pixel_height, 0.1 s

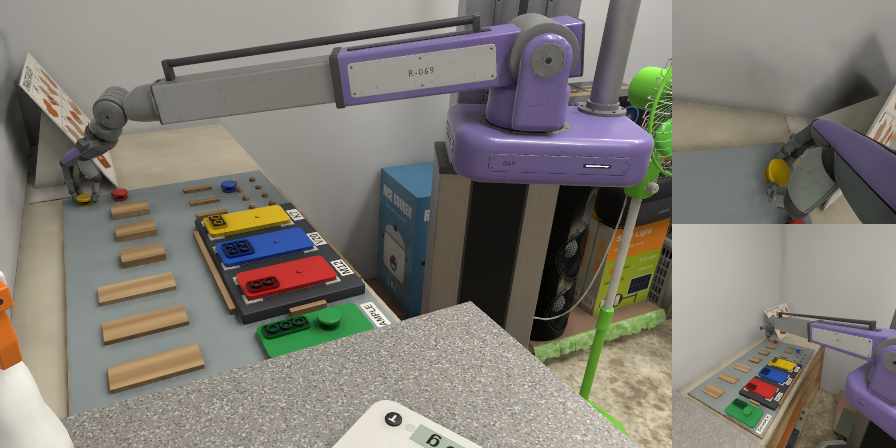R -547 493 1112, 0 100 0, -94 0 35, 30, tips 15 24 122, 24 69 123, 7 69 122, -8 31 76, -17 31 67. Base. Camera 526, 0 45 89, 100 0 0

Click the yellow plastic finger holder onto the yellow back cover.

R083191042500500500485t501512497i499492499m499494499r500499496l502499496 B500500500
